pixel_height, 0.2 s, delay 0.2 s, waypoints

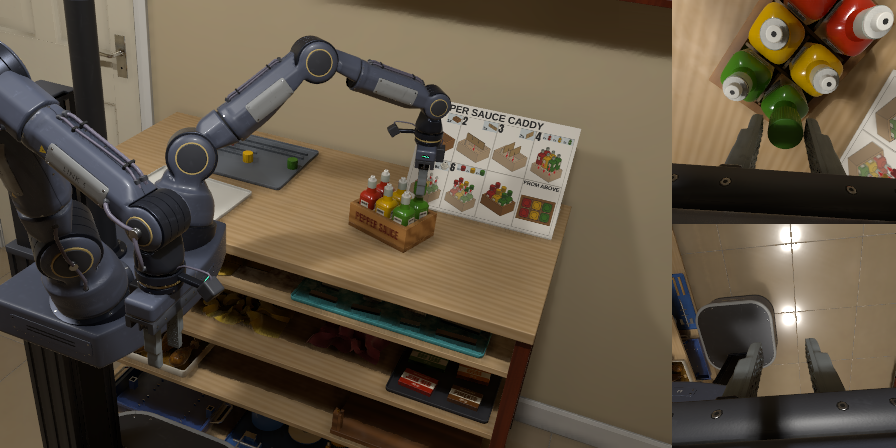R -204 720 834, 0 100 0, -38 0 -92, 40. L 273 817 1614, 0 100 0, 15 0 99, 39. Base. Camera 962, 4 50 86, 100 -7 0

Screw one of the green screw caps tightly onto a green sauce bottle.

R164348242 L420185145500488500461 B500500499
